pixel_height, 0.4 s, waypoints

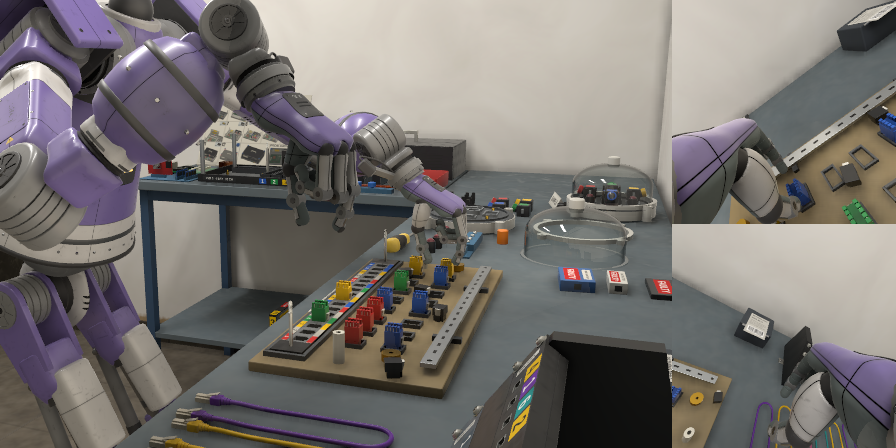R -17 164 804, 0 100 0, 82 0 -57, 19, tips 14 23 124, 15 70 126, 7 44 74, -10 40 66. L 176 316 1209, 5 100 -2, -93 6 35, 19, tips 15 -23 124, 15 -71 126, 6 -44 74, -10 -41 66. Base. Camera 384, 0 21 98, 100 0 0

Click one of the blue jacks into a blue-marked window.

R320216218499500500501t500500500i500500499m500500500r500500500 L441267048500498501501t500500500i500500499m500500500r500500500 B500500500
